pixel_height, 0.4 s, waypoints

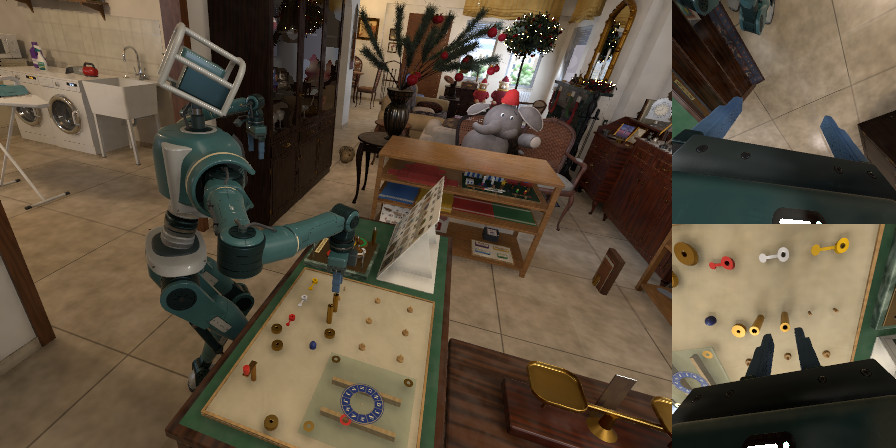R 57 605 777, 1 100 1, 21 -1 98, 30. L -308 472 1481, 0 100 -1, -53 0 84, 110. Base. Camera 714, 4 47 88, 100 -9 0

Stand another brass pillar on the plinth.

R334298051500501500500 L255151242 B500500500
